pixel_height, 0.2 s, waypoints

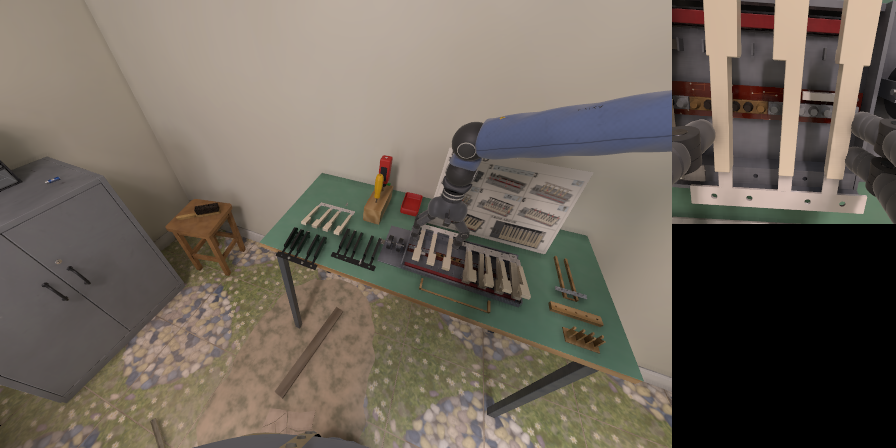R 339 632 590, 0 100 -1, -91 1 41, 105, tips 0 -66 176, 15 61 178, -15 61 178. Base. Camera 704, -1 69 73, 100 1 0

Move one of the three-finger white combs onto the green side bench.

R435235085500500500486t500514500i500490500m500489500 B500500500
